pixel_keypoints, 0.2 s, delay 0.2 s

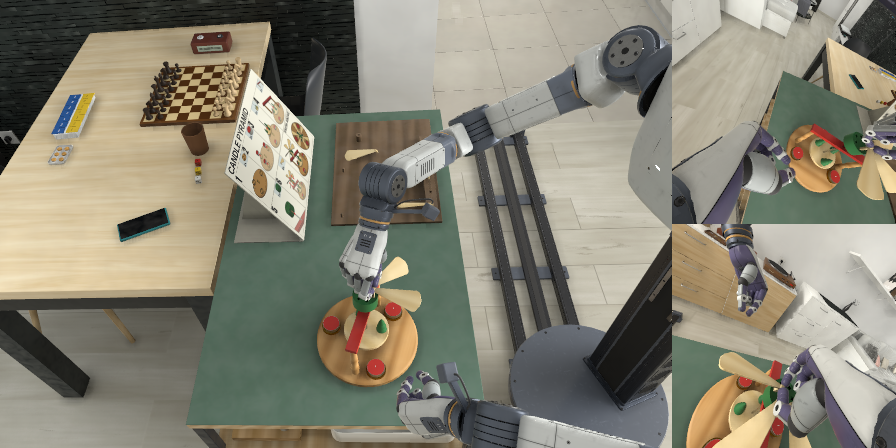R 70 135 1032, 6 74 67, -43 63 -65, 0, tips 18 37 106, 19 54 108, 7 44 67, -10 41 60, -21 40 54. L 141 277 917, 5 -27 96, 83 -53 -19, 0, tips 15 -37 124, 16 -57 126, 6 -44 74, -10 -40 66, -22 -39 59. Base. Camera 1084, -9 -64 -77

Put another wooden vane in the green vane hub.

R532535495537590499532604496t500496500i499504500m500500500r500500500l501500499 L585794500t500500500i500500500m500500500r500500500l500500500 B500500500
